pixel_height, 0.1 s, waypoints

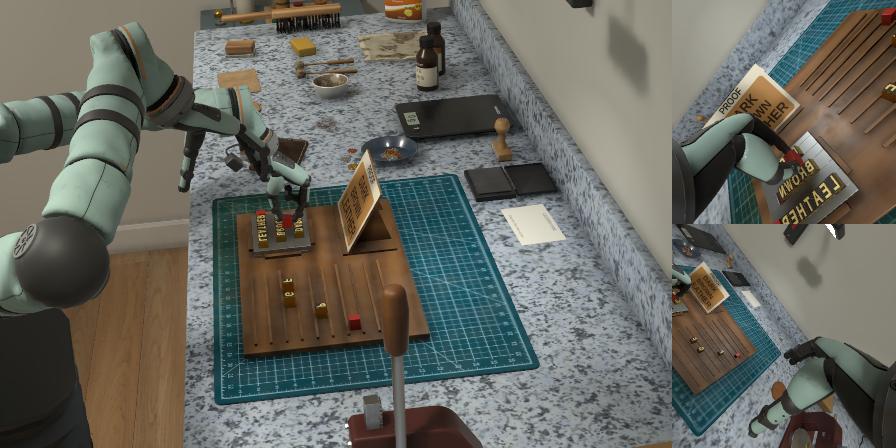R -181 626 1247, 0 100 0, 96 0 27, 81, tips 13 -10 103, 18 89 104, 3 90 105. L -136 883 1608, -15 99 -2, -98 -15 -11, 4, tips 13 -27 104, 13 -50 105, 5 -38 53. Base. Camera 952, -3 49 87, 100 6 0

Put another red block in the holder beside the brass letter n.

R223177326500500500500 L277199067499502507496t501487496i502512495m500500500 B500501500
